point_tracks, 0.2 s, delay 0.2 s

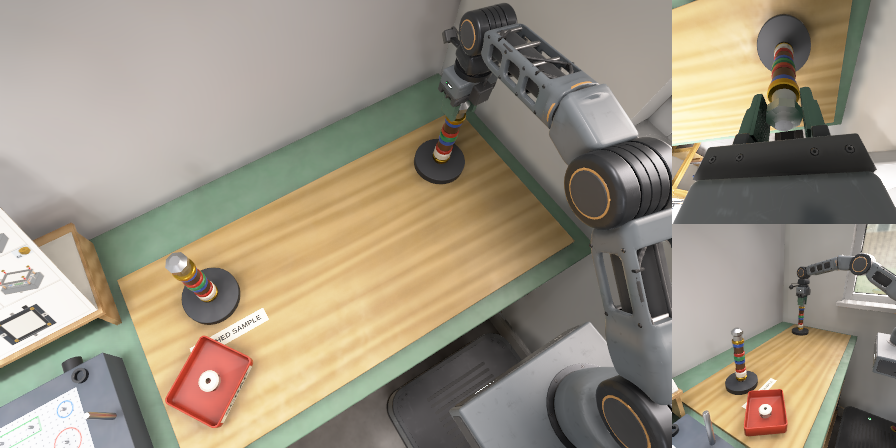R 253 -241 872, 2 42 91, 88 -43 18, 39. Base. Camera 1717, -1 -42 -91
0: (474.7, 60.5, 0.763)
1: (446.3, 110.9, 0.866)
2: (470.1, 100.0, 0.877)
base: (0.000, 0.000, 0.000)

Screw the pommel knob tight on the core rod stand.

0: (474.7, 60.6, 0.763)
1: (443.2, 112.4, 0.865)
2: (473.0, 98.6, 0.879)
